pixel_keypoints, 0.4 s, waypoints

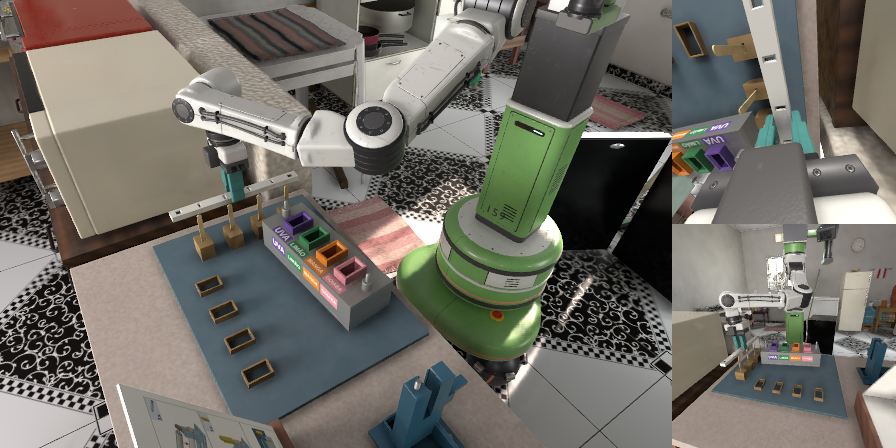R -220 -70 1005, 3 81 59, -54 -48 69, 22. Base. Camera 724, 3 -75 -66

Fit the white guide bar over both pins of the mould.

R386302418399394424393384422 B500500500
